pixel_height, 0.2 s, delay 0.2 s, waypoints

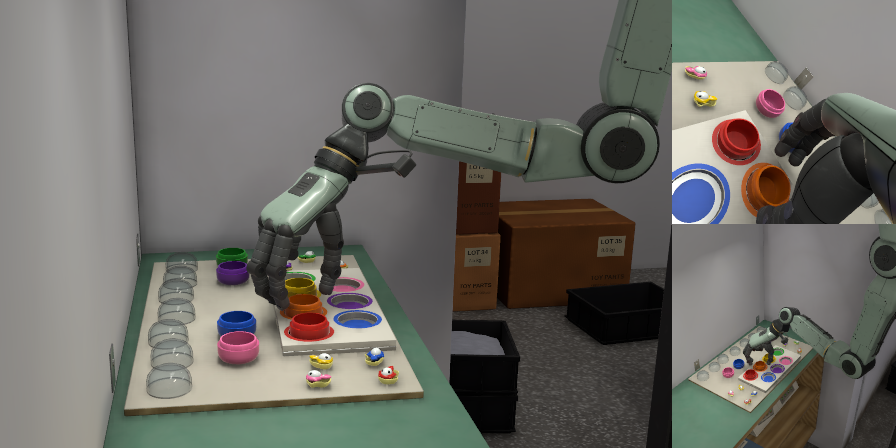R -44 405 1109, -1 100 0, -81 -1 -59, 59, tips 20 17 148, 31 95 150, 8 95 150, -14 48 80. Base. Camera 464, 0 27 96, 100 -1 0

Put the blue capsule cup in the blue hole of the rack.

R263272090500500500499t500500500i500500500m500500500r500500500 B500500500
